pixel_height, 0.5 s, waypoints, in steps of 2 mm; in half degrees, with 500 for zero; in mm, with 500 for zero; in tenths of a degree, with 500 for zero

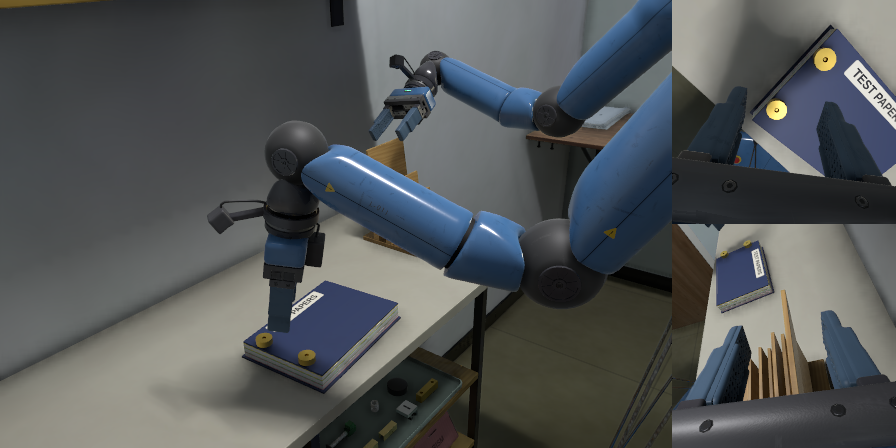R 93 309 1155, -55 45 -70, -73 14 67, 60. L -95 410 654, -17 98 6, 4 -5 100, 60. Base. Camera 1336, -2 41 91, 100 5 0

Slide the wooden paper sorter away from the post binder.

R405107537499518500500 L281306463 B500500500
